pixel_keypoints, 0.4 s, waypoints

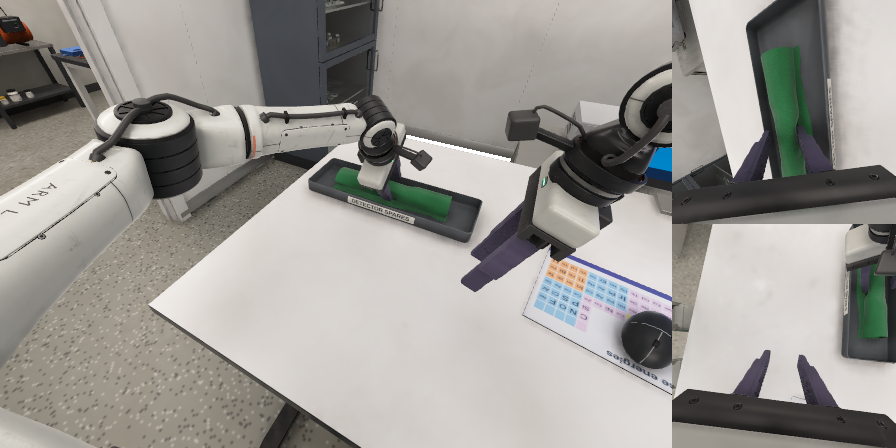R 204 61 428, -25 61 75, 52 -57 64, 50. L 130 -92 704, 29 26 92, -39 91 -14, 48. Base. Camera 436, 0 -75 -67

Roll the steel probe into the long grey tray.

R704482500635587500645539500 L547405503549461501560419503 B500500500
